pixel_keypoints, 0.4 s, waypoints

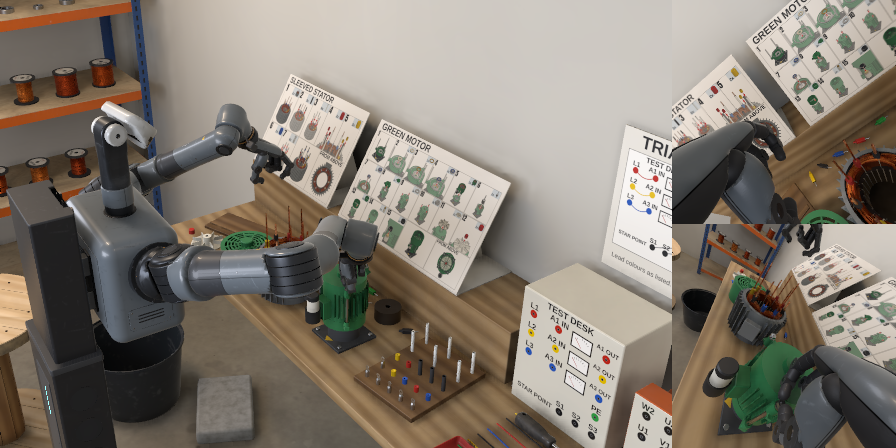R 31 153 2026, 0 88 47, -7 -47 88, 0, tips 17 35 107, 25 55 109, 6 44 66, -13 42 59. L -177 -119 2302, -1 88 48, -79 29 -54, 28, tips 17 -16 108, 27 -78 109, 6 -44 75, -13 -40 66. Base. Camera 1292, 0 -88 -48

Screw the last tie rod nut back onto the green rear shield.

R512529499510597500514591499t501509496i499491495m500501498r500500499 L433373500426438499444430501t500500500i500500500m500500500r500500500 B500500500
